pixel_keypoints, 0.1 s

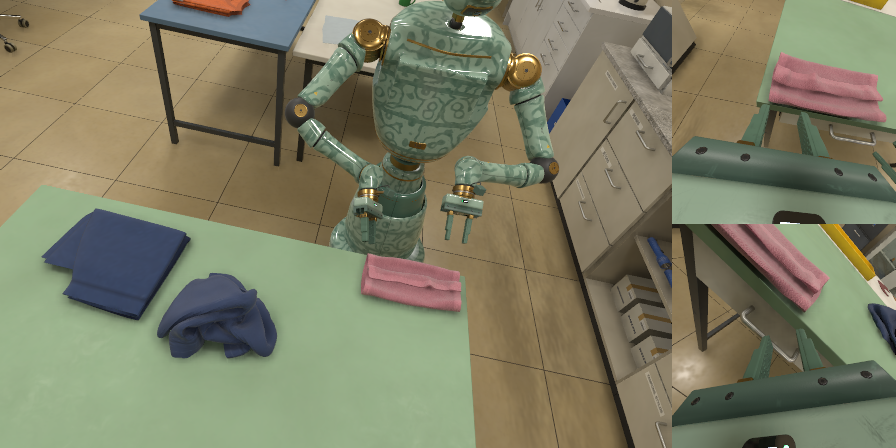R 101 47 1274, -2 97 -24, -53 -21 -82, 34. L 354 41 1214, -21 97 -12, -98 -21 2, 40. Base. Camera 1756, 14 -66 -74

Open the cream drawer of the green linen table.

R528469505533526507527522504 L625461500 B500500500
